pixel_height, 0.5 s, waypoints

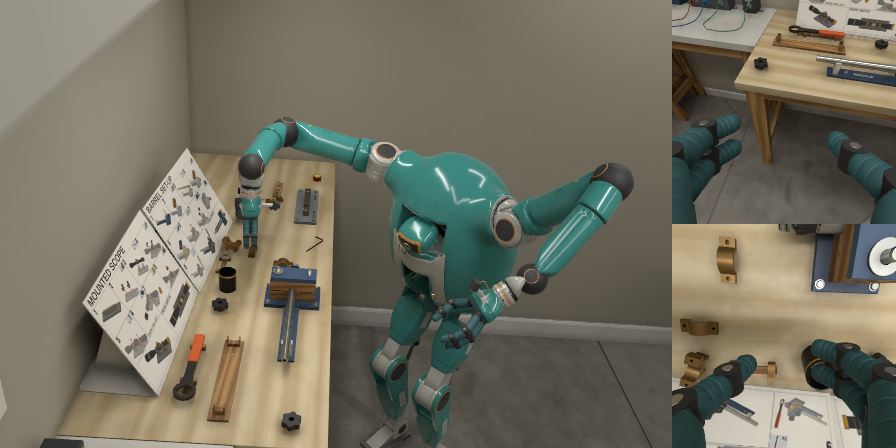R -175 1045 1684, 0 100 0, 8 0 -100, 45, tips 0 -32 145, 12 30 146, -12 31 146. L 325 984 1239, -81 57 -14, -16 1 99, 71, tips 0 45 145, 12 -44 147, -12 -44 146. Base. Camera 1186, 4 50 86, 100 -7 0

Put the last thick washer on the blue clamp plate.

R223240070500490501501t500500500i500500500m500500500 L442328202500500500501t500501500i500500500m500499500 B500500500
